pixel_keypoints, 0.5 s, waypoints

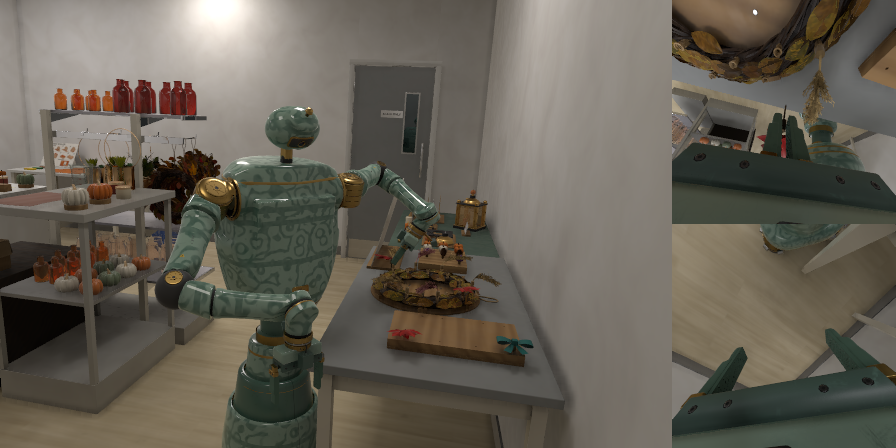R -95 403 1184, -4 98 22, 79 -10 60, 110. L 217 135 1806, -53 81 24, -13 20 -97, 7. Base. Camera 683, 4 -98 -22

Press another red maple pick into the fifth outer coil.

R461678500 L570531525551569533552566526 B500500500
